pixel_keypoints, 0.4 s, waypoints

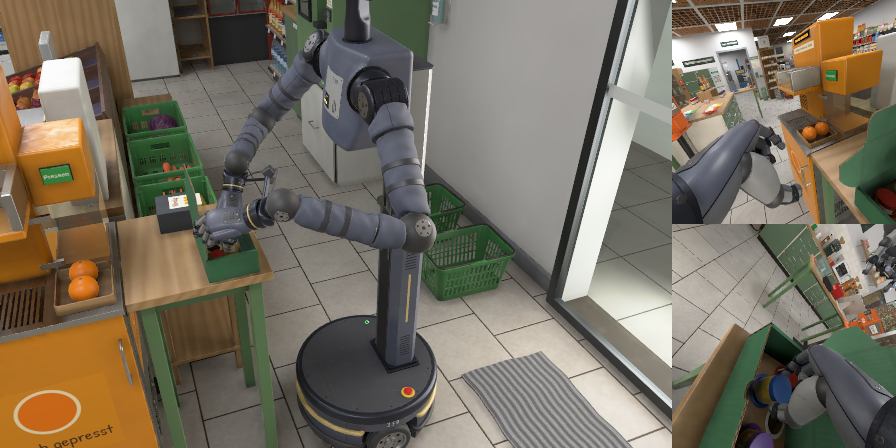R -308 42 1695, -25 83 49, 13 53 -84, 23, tips 15 20 124, 15 72 125, 6 45 62, -10 43 56, -22 42 51. L -289 27 1363, -41 48 78, 91 13 40, 37, tips 15 -11 125, 15 -83 125, 6 -44 75, -10 -40 67, -22 -39 60. Base. Camera 1017, -1 -84 -54

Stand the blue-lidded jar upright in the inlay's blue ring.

R402477506395524501395532509t501517497i502483496m500499501r500499500l500500500 L390478500388518499366514501t500500500i500500500m500500500r500500499l500500500 B500500499
